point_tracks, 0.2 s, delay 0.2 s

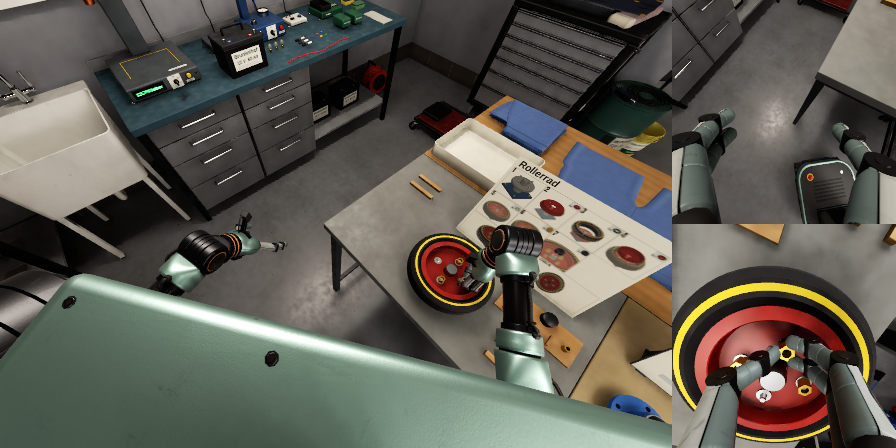R 381 160 727, 0 51 86, -42 78 -47, 5, tips 0 -12 145, 12 10 146, -12 10 146. L -211 39 730, 25 -8 97, 92 34 -21, 107, tips 0 63 145, 12 -61 147, -12 -62 147. Base. Camera 797, 0 -51 -86
0: (486.0, 262.0, 0.624)
1: (465.4, 273.8, 0.733)
2: (463.9, 281.3, 0.721)
3: (0.000, -0.012, 0.145)
4: (0.012, 0.010, 0.146)
5: (-0.012, 0.010, 0.146)
10: (238.1, 242.4, 0.614)
11: (282.3, 243.9, 0.717)
12: (245.4, 228.8, 0.743)
13: (0.000, 0.063, 0.145)
14: (0.012, -0.061, 0.147)
15: (-0.012, -0.062, 0.147)
base: (0.000, 0.000, 0.000)

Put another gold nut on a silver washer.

0: (486.6, 262.4, 0.624)
1: (467.7, 276.4, 0.730)
2: (462.5, 279.5, 0.725)
3: (0.000, 0.000, 0.139)
4: (0.012, 0.001, 0.142)
5: (-0.012, 0.002, 0.143)
10: (238.2, 242.3, 0.615)
11: (282.4, 243.8, 0.717)
12: (245.5, 228.7, 0.744)
15: (-0.012, -0.062, 0.146)
